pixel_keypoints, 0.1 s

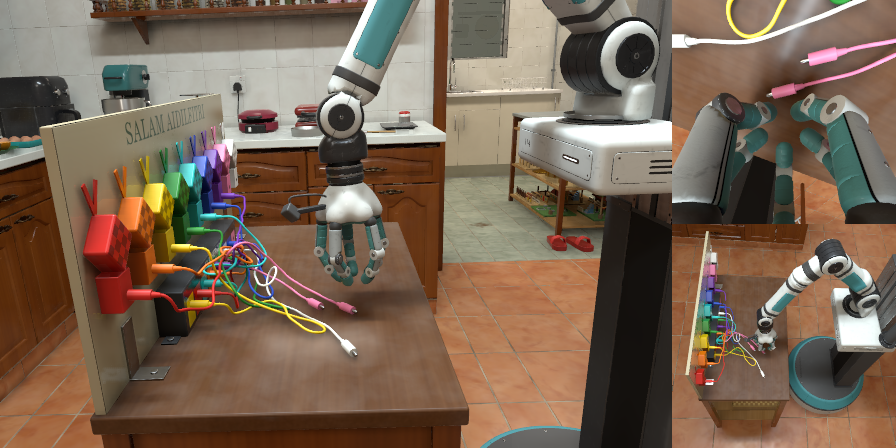R 31 79 851, 10 97 22, 49 -24 84, 33, tips 0 -24 146, 23 -8 147, 15 20 147, -14 20 147, -23 -8 147. Base. Camera 1184, -4 -96 -28

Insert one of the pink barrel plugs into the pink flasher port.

R506473504506587501522572500t500500500i500499500m500500500r500500500l500500500 B500500500
